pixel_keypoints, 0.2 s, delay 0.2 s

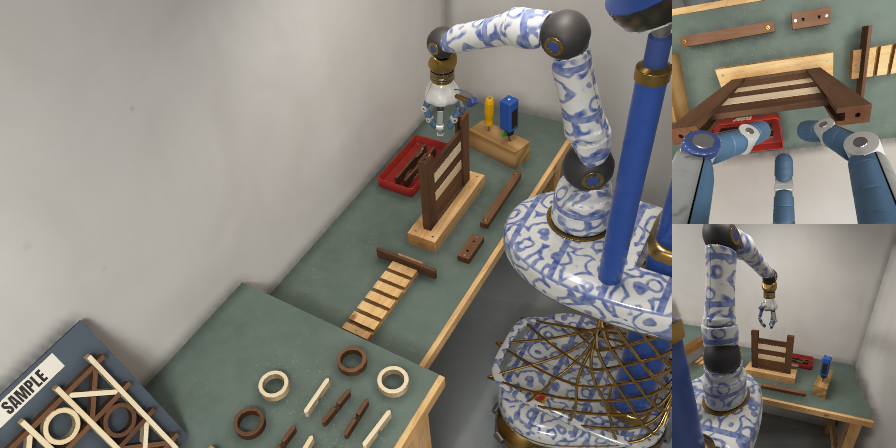R 281 -258 1729, 11 69 71, -95 29 -14, 30, tips 0 -23 146, 20 11 146, -20 11 146. Base. Camera 1395, -15 -71 -69

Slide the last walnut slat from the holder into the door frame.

R593314483605369481582372488t500500501i500500500m500500500 B500500500
